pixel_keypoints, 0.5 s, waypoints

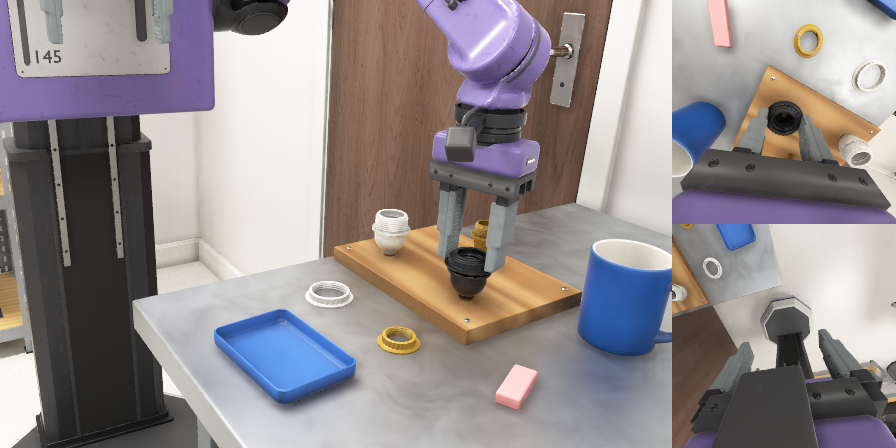R -228 -196 663, -5 93 35, -87 13 -47, 94. L 143 28 691, -5 94 35, -78 -26 57, 44. Camera 338, 4 -93 -35

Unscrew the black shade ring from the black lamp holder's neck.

R266087500 L648372501600542459666535541
